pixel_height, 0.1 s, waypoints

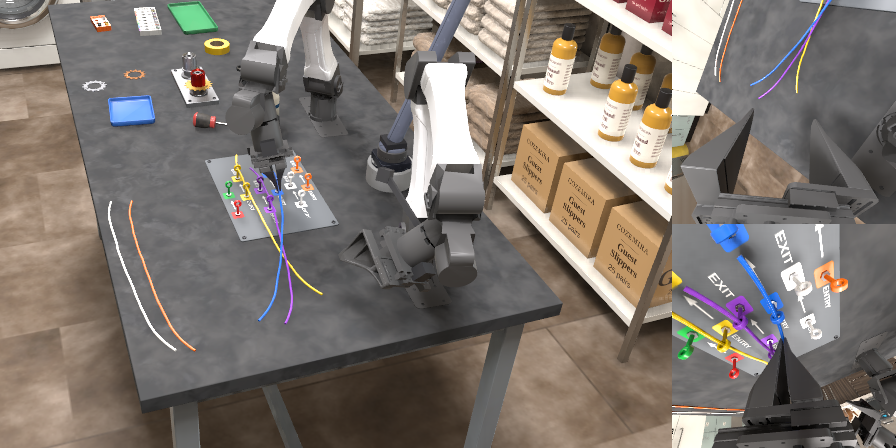R -61 896 1341, 24 93 -28, 97 -21 16, 2. L 90 827 1038, -65 75 12, 68 49 54, 75. Camera 940, 4 59 81, 100 -6 0

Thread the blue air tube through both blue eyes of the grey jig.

R277183044500500500498 L359255113
